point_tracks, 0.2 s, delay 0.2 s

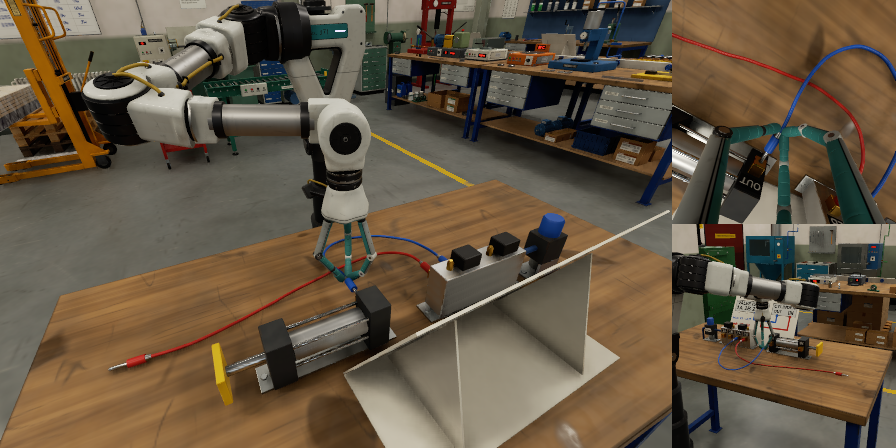R 23 103 653, 4 84 53, 90 -26 35, 1, tips 0 -12 198, 0 2 198, -6 3 196. Base. Camera 496, -4 -85 -53
0: (344.8, 224.1, 0.589)
1: (341.8, 275.8, 0.649)
2: (350.9, 272.5, 0.657)
3: (0.000, -0.012, 0.198)
4: (0.000, 0.002, 0.198)
5: (-0.006, 0.003, 0.196)
base: (0.000, 0.000, 0.000)

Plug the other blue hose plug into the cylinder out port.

0: (346.1, 225.5, 0.585)
1: (332.9, 281.0, 0.638)
2: (361.6, 270.7, 0.660)
3: (0.000, 0.018, 0.185)
4: (-0.034, -0.020, 0.175)
5: (0.025, -0.014, 0.179)
